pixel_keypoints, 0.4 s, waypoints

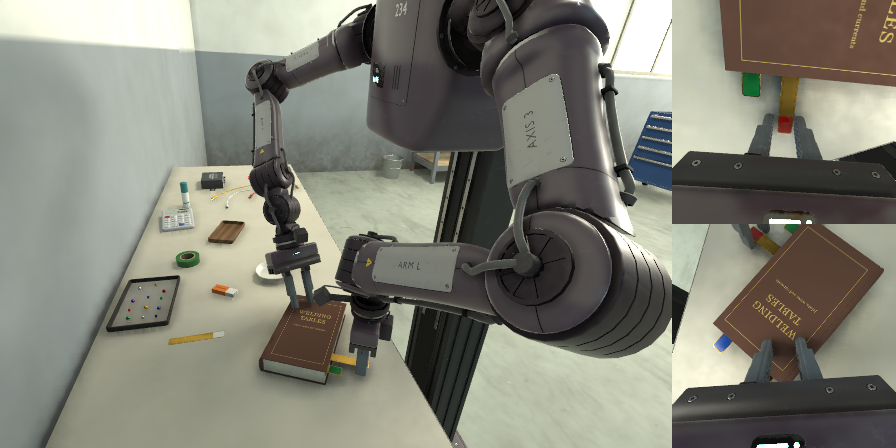R -75 171 773, 22 98 1, -84 19 -51, 28. L 51 266 664, -6 90 43, 21 -41 89, 25. Base. Camera 541, 5 -90 -43

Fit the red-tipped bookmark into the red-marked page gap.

R454540510472613511456622516 L533631499528699483526710517 B500500500
